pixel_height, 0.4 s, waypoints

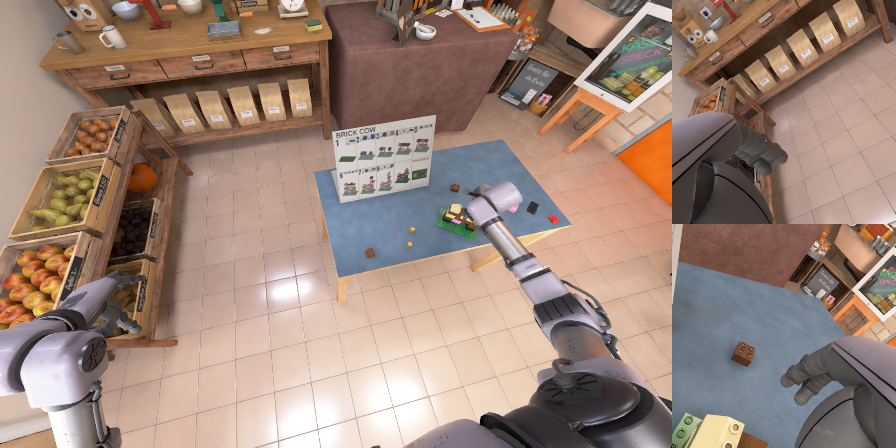R 506 709 453, -1 100 1, 56 0 83, 96, tips 15 -11 123, 26 105 124, 5 99 126, -11 40 66, -27 38 60. L -456 535 80, 0 100 0, 39 0 -92, 96, tips 15 12 123, 26 -105 124, 5 -106 125, -16 -106 122, -40 -102 103. Base. Head -23 62. Camera 842, 0 88 47, 100 0 0

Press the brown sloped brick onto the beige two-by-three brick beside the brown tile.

R470204136t500506501i500495501m500504500r500500500l500500500 L135302308 B500500500 E501500
